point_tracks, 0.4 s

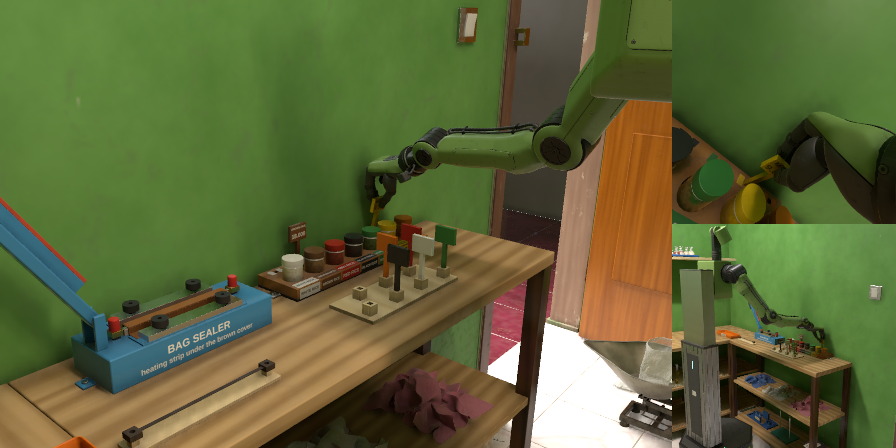R 96 -54 1497, -8 75 66, -70 -52 49, 4, tips 15 36 124, 24 54 125, 6 55 126, -10 43 56. Base. Camera 1320, 1 -95 -30
0: (384.5, 156.0, 1.418)
1: (381.3, 201.7, 1.492)
2: (373.7, 196.5, 1.503)
3: (0.015, 0.036, 0.124)
4: (0.024, 0.054, 0.125)
5: (0.006, 0.055, 0.126)
6: (-0.010, 0.043, 0.056)
base: (0.000, 0.000, 0.000)

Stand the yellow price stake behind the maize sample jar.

0: (386.0, 158.7, 1.417)
1: (379.1, 202.0, 1.497)
2: (372.7, 197.2, 1.505)
3: (0.016, 0.046, 0.121)
4: (0.023, 0.049, 0.123)
5: (0.006, 0.050, 0.123)
